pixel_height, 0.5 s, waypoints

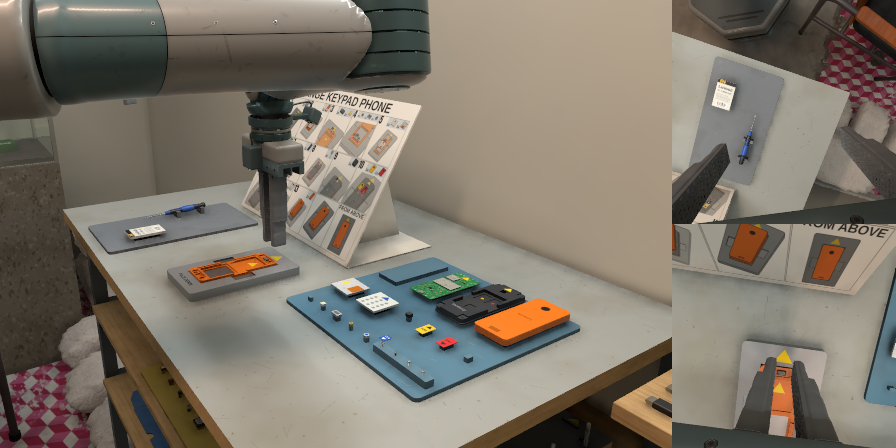R -102 345 929, 0 100 0, 55 0 -84, 18. L -454 144 1176, 0 100 0, -87 0 50, 128. Base. Camera 402, 0 33 94, 100 0 0

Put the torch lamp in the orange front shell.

R285232080500500500500 L104094259500500500500 B500500500
